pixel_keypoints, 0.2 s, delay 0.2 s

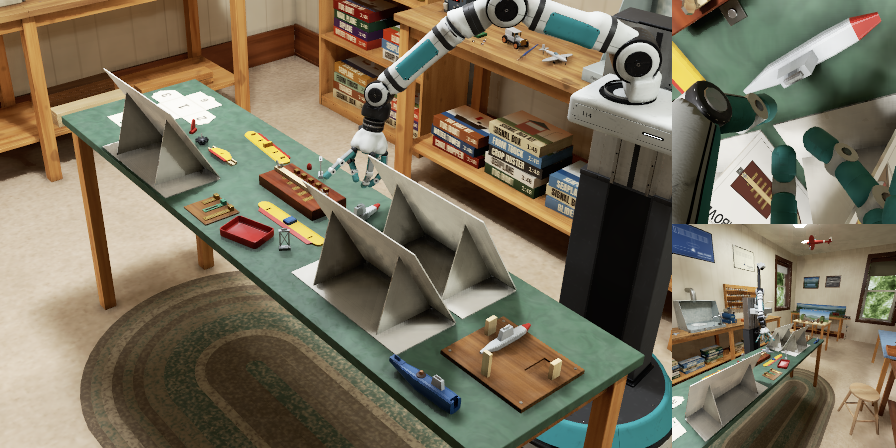R 74 -122 2578, -17 92 35, 73 36 -59, 27, tips 0 -21 146, 113 -37 129, 13 18 147, -13 18 147, -113 -36 129. Base. Camera 1395, 0 -85 -53

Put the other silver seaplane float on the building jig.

R531386505518442504529450506t500500500i500500500m500500500r500500500l500500501
